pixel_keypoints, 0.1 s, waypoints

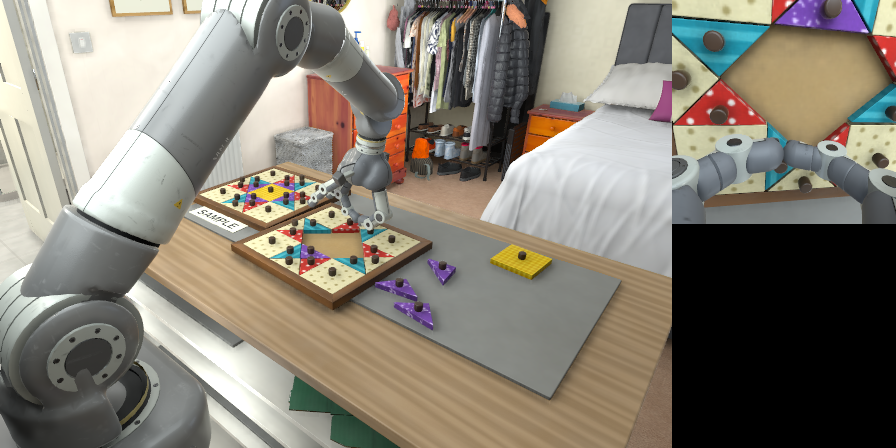R 50 -5 1045, -10 84 53, -72 -43 54, 0, tips 0 -13 158, 30 117 163, 0 9 160, -30 119 162. Base. Camera 533, -1 -90 -44

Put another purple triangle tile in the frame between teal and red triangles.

R537433467535512465523500476t500492500i500508494m500509500r500505496 B500500500
